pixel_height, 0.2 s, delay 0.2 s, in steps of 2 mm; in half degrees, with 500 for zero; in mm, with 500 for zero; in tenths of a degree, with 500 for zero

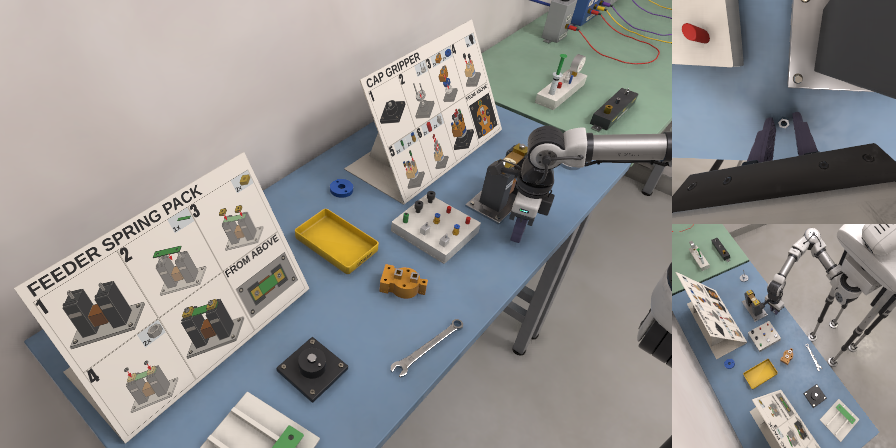R 400 844 854, 0 100 0, 46 1 89, 25. Base. Camera 1736, 0 69 72, 100 0 0

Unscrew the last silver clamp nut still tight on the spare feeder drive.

R522213471500525500500
